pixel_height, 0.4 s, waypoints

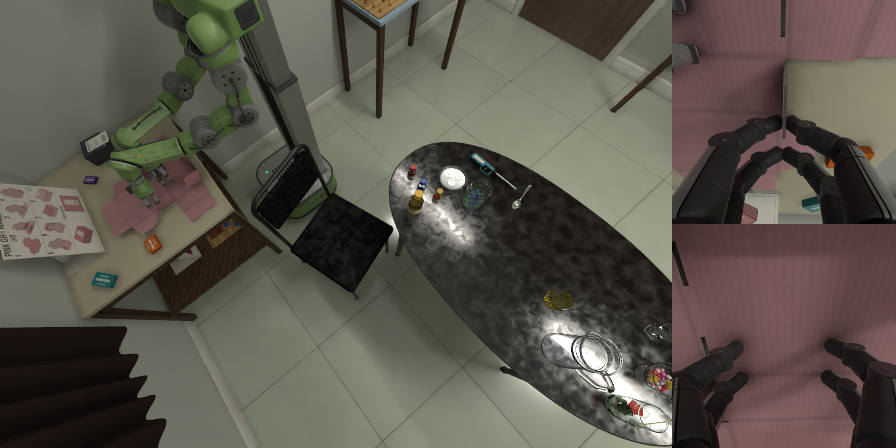R -972 1072 680, -8 99 -8, 66 -1 -75, 80, tips 19 -47 146, 18 48 146, -18 47 146, -18 -48 147. L -945 1020 513, -24 95 -20, 65 0 -76, 0, tips 19 7 147, 18 -8 147, -18 -7 147, -18 5 147. Base. Camera 1092, -12 93 34, 99 13 0

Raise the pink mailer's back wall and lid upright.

R165176006501500502506t500498500i500503501m500500500r500500500 L156196086494500507500t500488493i500517491m500517492r500482490
